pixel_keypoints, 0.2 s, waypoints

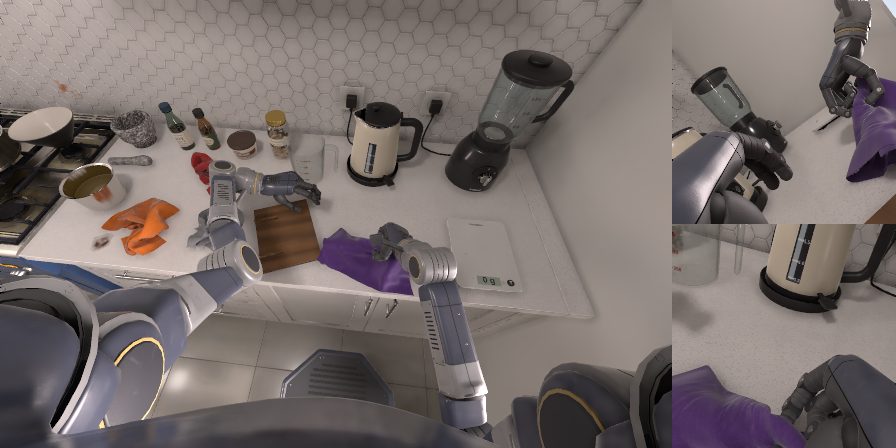R 108 64 697, -40 41 82, 23 -82 52, 6, tips 19 27 108, 20 52 110, 6 45 63, -10 42 56, -22 42 51. L -85 -58 745, 61 44 65, -79 32 52, 60, tips 15 -9 124, 24 -84 125, 6 -84 125, -10 -40 66, -21 -39 59. Base. Head 6 57. Camera 1095, 0 -54 -84

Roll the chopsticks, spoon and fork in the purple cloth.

R568508504537536502539528496t499504497i502490493m500500500r500500500l500500500 L439435500462475497479463503t500500500i500501500m500500500r500500500l500500500 B500500500
